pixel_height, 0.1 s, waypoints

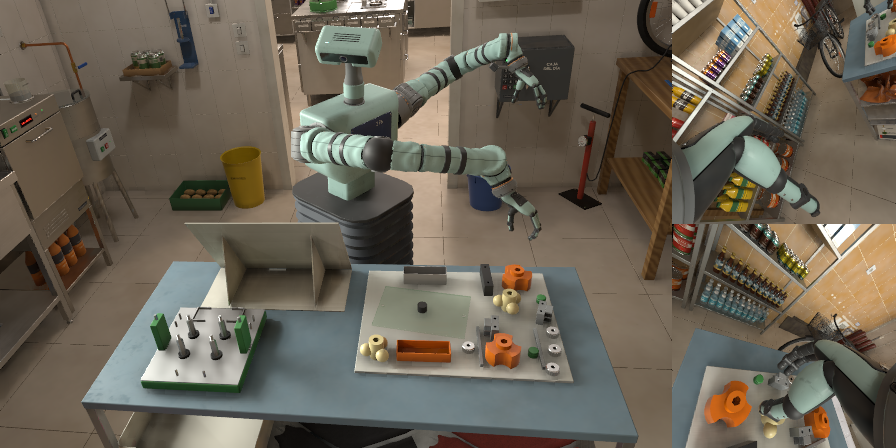R 421 816 1209, 0 100 0, 69 0 -72, 45, tips 12 10 105, 20 68 105, 6 69 105. L 583 674 1757, 0 100 0, -69 0 72, 81, tips 13 10 103, 18 -89 104, 3 -89 105. Base. Camera 1003, -5 53 85, 100 9 0

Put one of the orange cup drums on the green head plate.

R519246137500500500501t500500500i500500500m500500500 L526102329501500500500 B501500500
